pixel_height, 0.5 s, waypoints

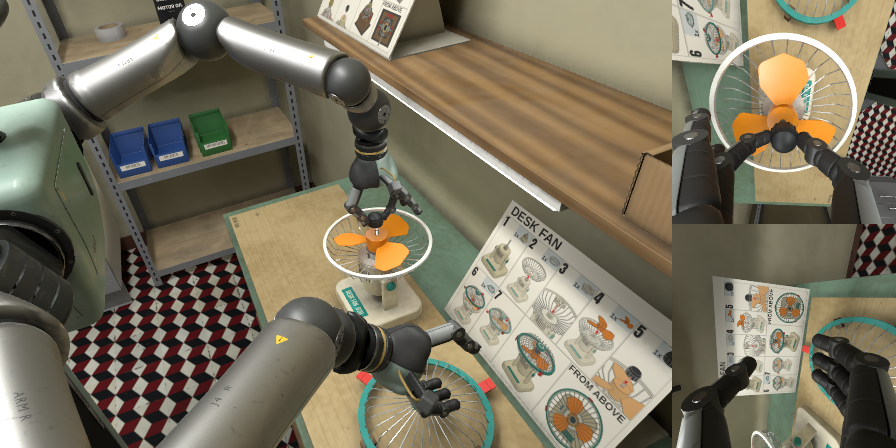R 116 593 402, 75 64 19, -54 75 -40, 64, tips 0 -41 145, 23 40 147, 0 40 147, -23 40 146. L 25 577 765, 0 100 0, -94 0 -35, 25, tips 0 22 144, 23 -86 142, 0 -20 146, -23 -78 145. Base. Camera 850, -6 61 79, 100 10 0

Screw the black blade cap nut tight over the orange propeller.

R454369258500500500501t500500500i500500500m500500500r500500500 L375219264500500500485t500483494i500499500m500525490r500500500 B500500500
